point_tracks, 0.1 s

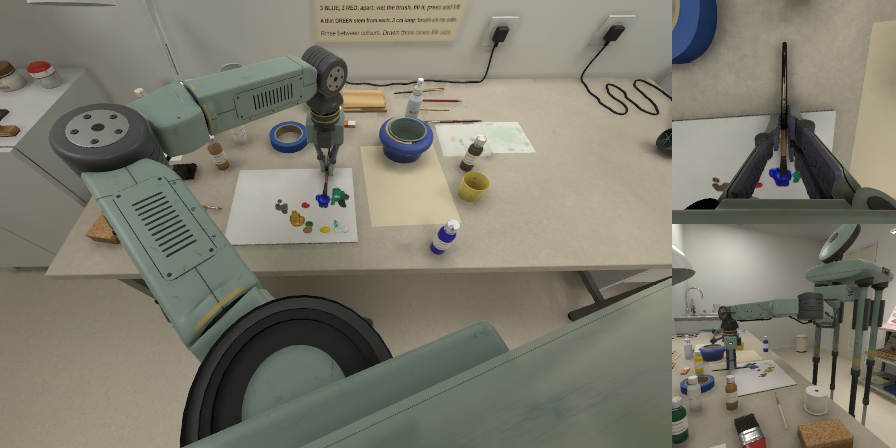R -23 -155 708, 0 54 84, 100 4 -3, 8. Base. Head -20 57. Camera 534, 0 -54 -84
0: (324.8, 126.7, 0.607)
1: (321.1, 164.6, 0.708)
2: (331.5, 164.9, 0.708)
base: (0.000, 0.000, 0.000)
head: (-0.351, 0.998)

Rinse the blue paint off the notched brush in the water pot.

0: (325.0, 121.3, 0.594)
1: (322.7, 160.6, 0.696)
2: (330.3, 160.8, 0.695)
